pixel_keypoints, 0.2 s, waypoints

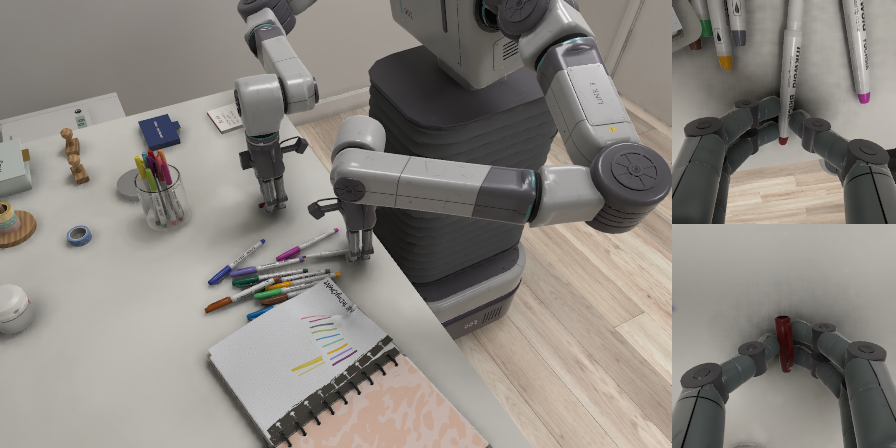R -130 -46 1101, 0 70 72, 44 65 -63, 5, tips 0 -11 145, 12 11 146, -12 11 146. L 34 45 1015, 0 69 72, -22 -71 67, 4, tips 0 12 144, 12 -9 146, -12 -10 146. Camera 1530, 0 -69 -72

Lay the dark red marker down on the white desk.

R428393500432459498435469502t500499500m500500500 L520464500516530498519540502t500500500
